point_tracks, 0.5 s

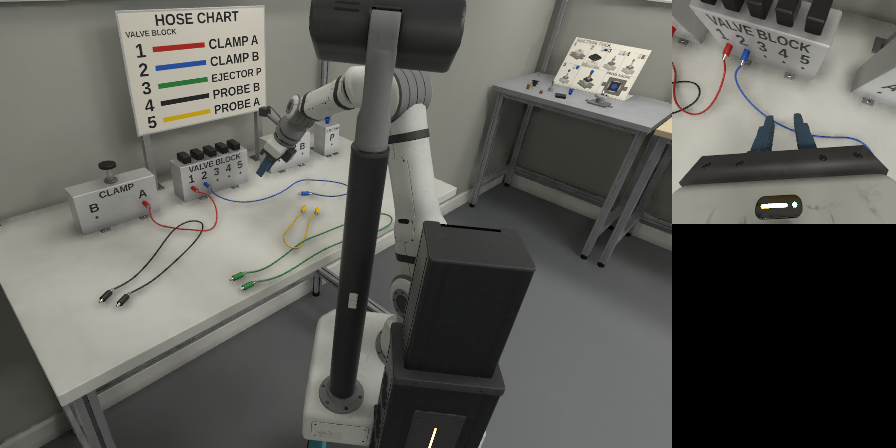R -205 -156 1252, -54 58 61, 37 -49 79, 28. Base. Camera 1513, 7 -84 -54
0: (282.8, 138.9, 1.179)
1: (259.0, 171.6, 1.233)
2: (267.3, 165.1, 1.271)
base: (0.000, 0.000, 0.000)

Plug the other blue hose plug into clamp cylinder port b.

0: (326.1, 141.7, 1.239)
1: (302.7, 176.7, 1.272)
2: (303.3, 169.3, 1.312)
